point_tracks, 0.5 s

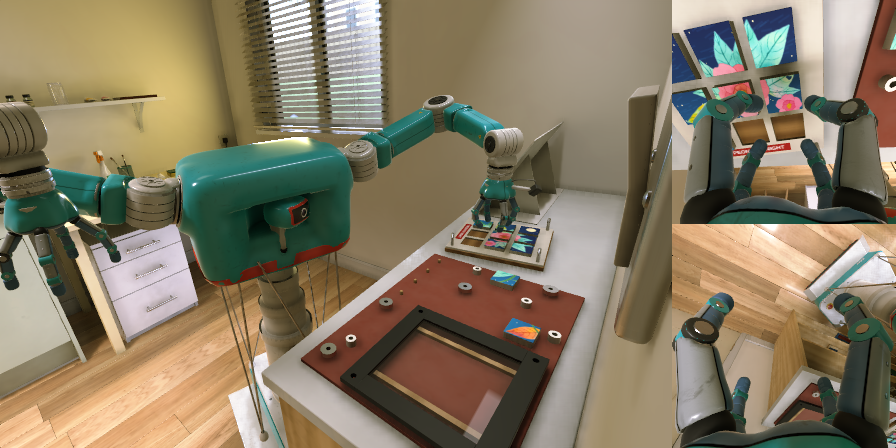R -426 70 538, 8 92 39, 87 -25 42, 120, tips 0 -67 123, 66 0 123, 0 66 123, -66 0 123. L 426 -3 920, 8 92 39, 1 39 -92, 57, tips 0 35 123, 35 0 123, 0 -35 123, -35 0 123. Base. Camera 472, -8 -92 -38
0: (32.8, 195.3, 0.492)
1: (8.5, 282.1, 0.509)
2: (115.6, 254.6, 0.568)
3: (0.000, -0.067, 0.123)
4: (0.066, 0.000, 0.123)
5: (0.000, 0.066, 0.123)
6: (-0.066, 0.000, 0.123)
10: (497.7, 178.8, 0.874)
11: (499.4, 227.6, 0.884)
12: (486.9, 216.6, 0.956)
13: (0.000, 0.035, 0.123)
14: (0.035, 0.000, 0.123)
15: (0.000, -0.035, 0.123)
16: (-0.035, 0.000, 0.123)
base: (0.000, 0.000, 0.000)

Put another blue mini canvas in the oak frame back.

0: (32.7, 195.6, 0.491)
1: (8.3, 282.4, 0.508)
2: (115.7, 254.7, 0.567)
4: (0.066, 0.000, 0.124)
5: (0.000, 0.066, 0.124)
6: (-0.066, 0.000, 0.124)
10: (511.1, 197.7, 0.754)
11: (521.4, 251.8, 0.770)
12: (488.9, 241.2, 0.829)
